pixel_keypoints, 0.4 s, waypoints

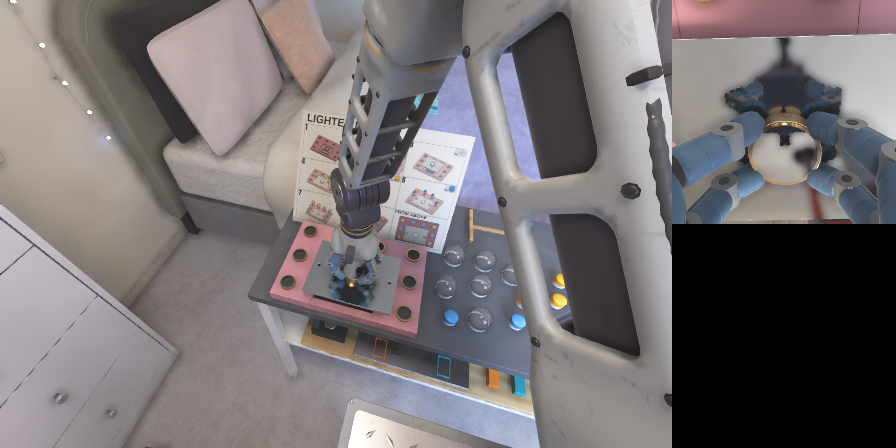R 39 102 680, 1 65 76, 96 22 -19, 25, tips 20 -19 146, 18 22 146, -18 22 146, -18 -21 146. Base. Camera 672, 0 -64 -76

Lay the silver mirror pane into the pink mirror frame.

R515516512507561509519567513t499526487i501459476m501459477r501539477 B500500500
